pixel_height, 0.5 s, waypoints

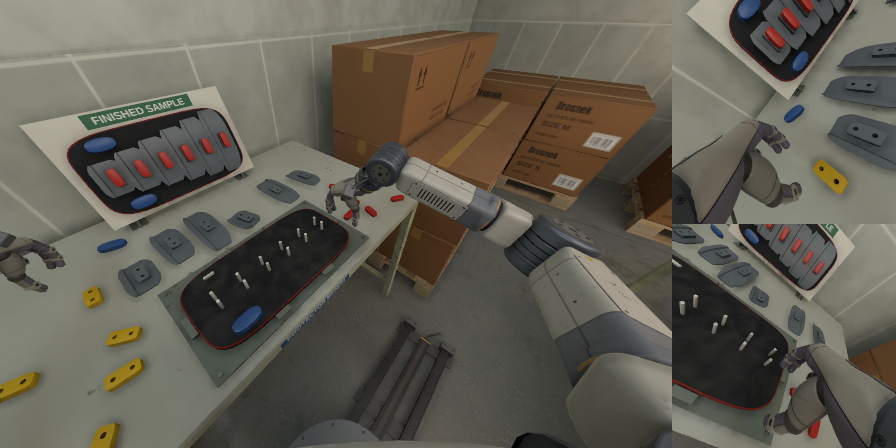R 20 429 481, 0 100 0, -73 0 69, 72, tips 15 3 124, 24 90 125, 6 90 125, -10 40 66, -21 39 60. L -659 438 288, 1 100 -1, 40 -1 -92, 52, tips 15 -13 125, 24 -79 125, 6 -81 125, -10 -40 66, -21 -39 60. Base. Head -4 44. Camera 538, 0 69 72, 100 0 0

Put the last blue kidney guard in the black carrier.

R342214110500500500501t500500500i500501500m500500500r500500500l500499500 L065253095501497500489t500494500i499503500m500505500r500500499l500500499 B500500500 E501500
